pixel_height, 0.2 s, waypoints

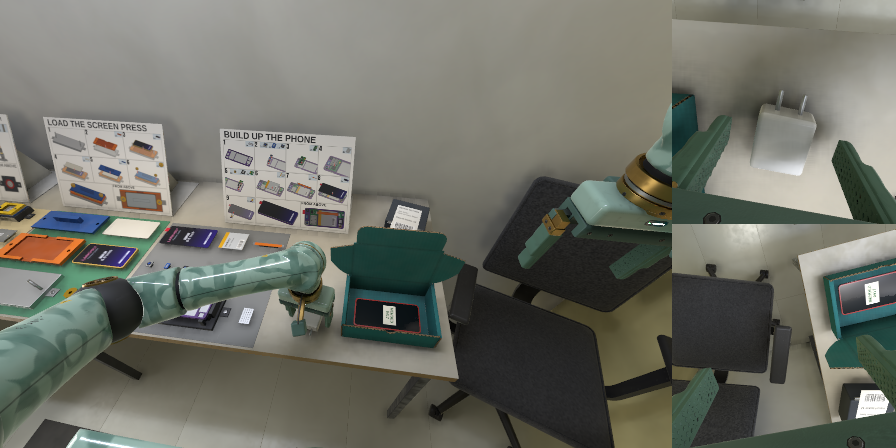R 325 296 213, 0 100 4, -99 0 14, 110. L -62 607 282, 0 100 0, -96 0 29, 81. Base. Camera 648, 0 72 70, 100 0 0

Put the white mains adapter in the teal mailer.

R574262352 L310319023500500500500 B500500500
